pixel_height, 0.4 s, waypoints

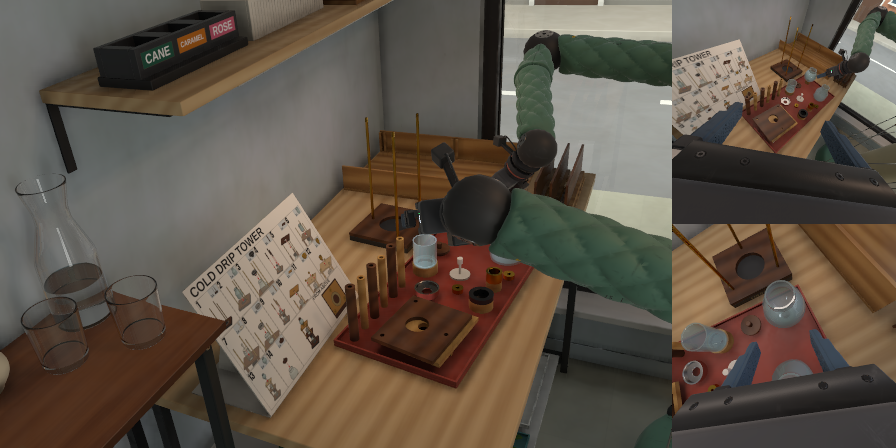R 321 774 1461, -41 80 43, 72 0 70, 70. L 127 495 892, -8 50 86, 100 0 10, 110. Camera 927, -4 49 87, 100 9 0

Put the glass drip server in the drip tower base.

R519210150497482498500 L443214433500500500500
